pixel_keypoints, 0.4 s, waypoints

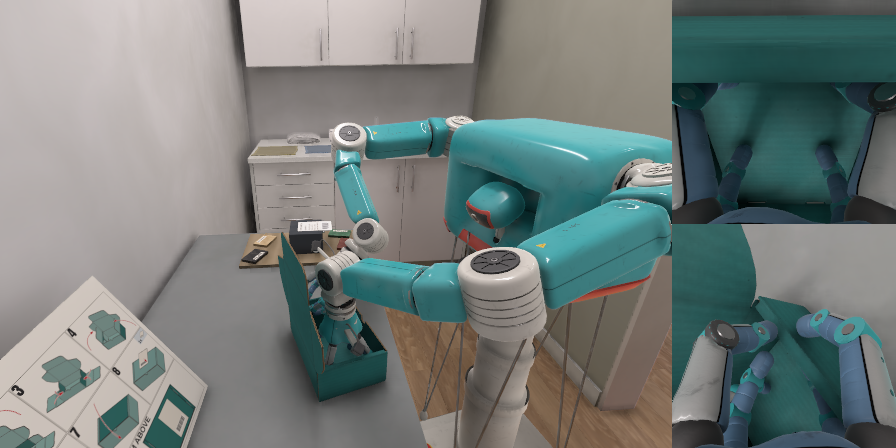R -63 186 835, -67 74 4, 70 62 34, 30, tips 0 -16 123, 22 0 123, 0 28 125, -21 0 123. L 11 286 747, 2 92 40, -42 37 -83, 85, tips 0 50 123, 49 0 123, 0 -49 123, -49 0 123. Base. Camera 1374, -1 -92 -40

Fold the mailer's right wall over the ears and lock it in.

R505560505466610512476620504t500510493i500500500m500487496r500500500 L504644507496738510515689502t500500500i503500502m500502500r503500500 B500500501
